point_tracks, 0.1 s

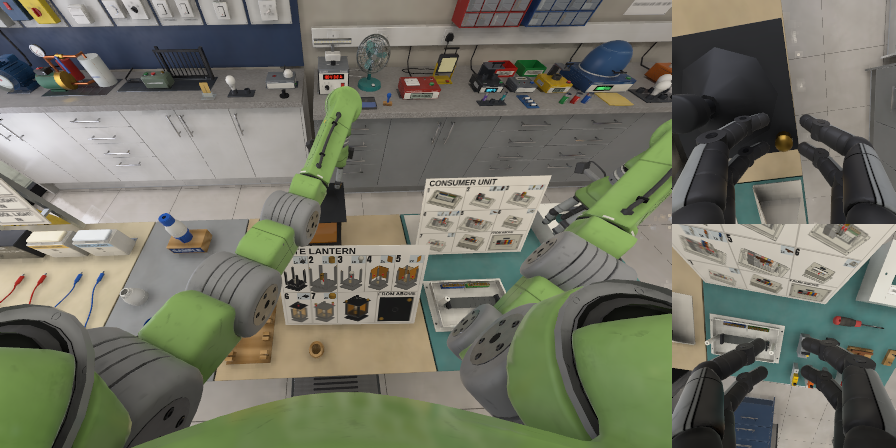R 589 0 581, 0 55 83, 97 -19 13, 39, tips 18 -27 147, 18 28 146, -18 28 146, -18 -28 146. L -10 -149 752, -11 54 83, 13 -82 55, 33, tips 18 25 147, 18 -24 146, -18 -25 146, -18 25 146. Base. Head -2 56. Camera 797, 0 -55 -83
0: (609.2, 192.0, 0.481)
1: (552.1, 225.0, 0.578)
2: (571.3, 220.7, 0.585)
3: (0.018, -0.027, 0.147)
4: (0.018, 0.028, 0.146)
5: (-0.018, 0.028, 0.146)
6: (-0.018, -0.028, 0.146)
10: (335.9, 149.4, 0.652)
11: (333.1, 173.1, 0.767)
12: (330.9, 184.4, 0.737)
13: (0.018, 0.025, 0.147)
14: (0.018, -0.024, 0.146)
15: (-0.018, -0.025, 0.146)
16: (-0.018, 0.025, 0.146)
base: (0.000, 0.000, 0.000)
head: (-0.042, 0.980)

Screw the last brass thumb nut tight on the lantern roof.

0: (609.3, 192.0, 0.481)
1: (552.2, 225.1, 0.577)
2: (571.5, 220.7, 0.585)
5: (-0.018, 0.027, 0.146)
6: (-0.018, -0.027, 0.146)
10: (335.8, 149.6, 0.650)
11: (329.3, 175.0, 0.760)
12: (335.2, 185.7, 0.733)
14: (0.018, -0.025, 0.146)
15: (-0.018, -0.024, 0.147)
